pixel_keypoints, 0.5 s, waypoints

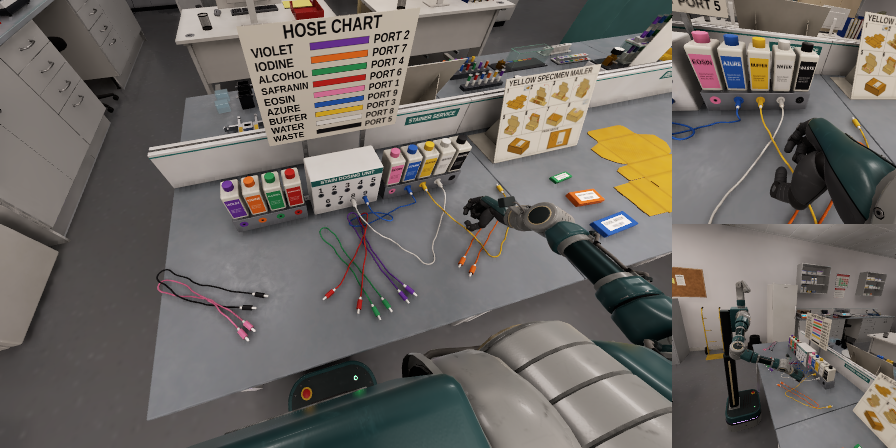R 401 -14 755, -47 43 77, 18 -81 56, 13, tips 17 27 106, 17 66 108, 7 44 74, -10 40 66, -21 39 60. Base. Head -15 56. Camera 1512, 0 -56 -83

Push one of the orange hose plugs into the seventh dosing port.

R677472477647522453636506459i500500500m500501500r500500501l500500500 B500500500
